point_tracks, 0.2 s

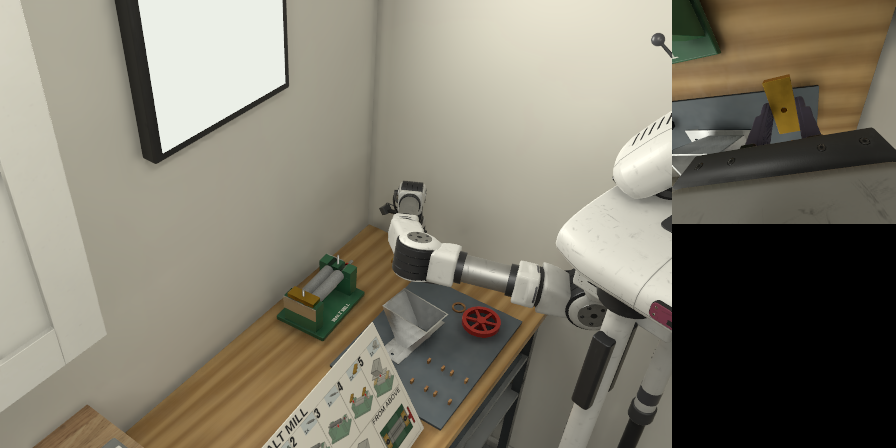R 194 100 2032, 0 79 62, 50 -53 68, 32. Base. Camera 1432, 1 -79 -62
0: (408.6, 225.1, 1.959)
1: (401.9, 265.0, 2.015)
2: (410.0, 254.3, 2.050)
base: (0.000, 0.000, 0.000)

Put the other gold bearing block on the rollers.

0: (391.9, 213.9, 1.937)
1: (387.8, 251.1, 2.004)
2: (391.2, 247.0, 2.018)
